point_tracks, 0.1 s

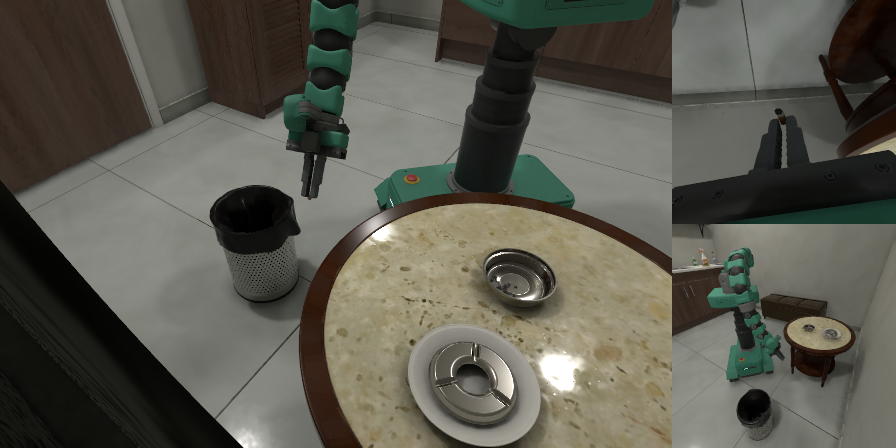R -52 -65 802, -17 98 14, 94 20 -28, 8. Camera 976, -3 -74 -67
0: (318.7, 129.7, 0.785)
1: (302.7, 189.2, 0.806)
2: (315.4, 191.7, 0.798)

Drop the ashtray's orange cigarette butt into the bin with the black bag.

0: (308.8, 133.5, 0.827)
1: (289.8, 188.1, 0.854)
2: (300.3, 191.5, 0.843)
